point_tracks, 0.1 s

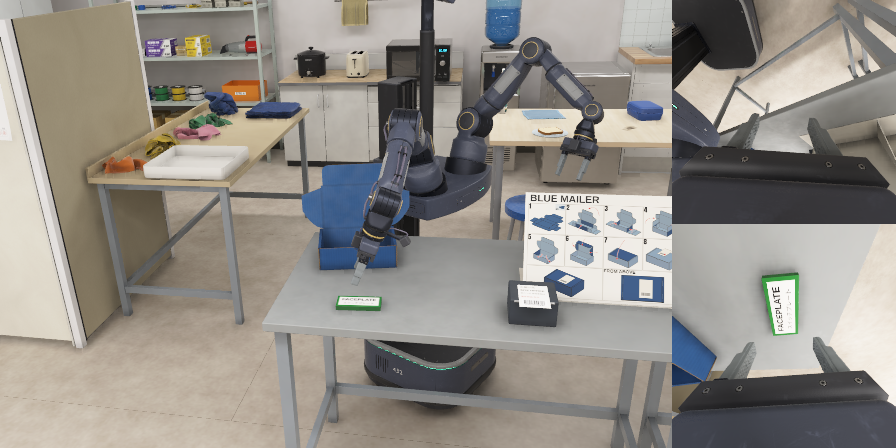R 58 135 1754, -32 85 42, -13 40 -91, 82. L 803 -171 2188, -35 94 5, 64 28 -72, 70. Base. Camera 912, -5 -92 -39
0: (371.3, 235.1, 1.704)
1: (357.9, 263.3, 1.800)
2: (354.4, 280.6, 1.708)
10: (580.8, 140.5, 2.181)
11: (579.9, 176.3, 2.156)
12: (556.5, 170.6, 2.220)
base: (0.000, 0.000, 0.000)

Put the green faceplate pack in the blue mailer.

0: (371.0, 234.9, 1.703)
1: (357.5, 263.3, 1.799)
2: (354.1, 280.5, 1.706)
10: (580.8, 140.5, 2.182)
11: (579.9, 176.3, 2.156)
12: (556.5, 170.5, 2.220)
